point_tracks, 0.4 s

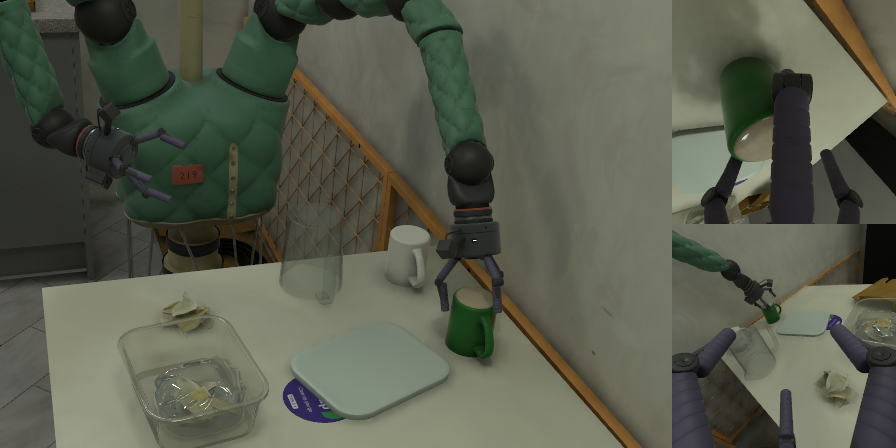R -282 -81 1470, 89 37 -26, -34 18 -92, 102. L 241 143 1447, 8 100 3, 98 -7 -19, 102. Camera 867, 8 -88 -47
0: (110.1, 150.7, 1.501)
1: (186.6, 170.6, 1.526)
2: (149.5, 179.7, 1.414)
10: (473.8, 237.0, 1.443)
11: (516.6, 306.6, 1.435)
12: (442.6, 310.7, 1.458)

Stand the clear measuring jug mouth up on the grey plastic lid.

0: (110.0, 150.6, 1.501)
1: (186.5, 170.5, 1.526)
2: (149.4, 179.6, 1.414)
10: (474.4, 249.4, 1.443)
11: (517.4, 319.0, 1.435)
12: (443.4, 323.0, 1.458)
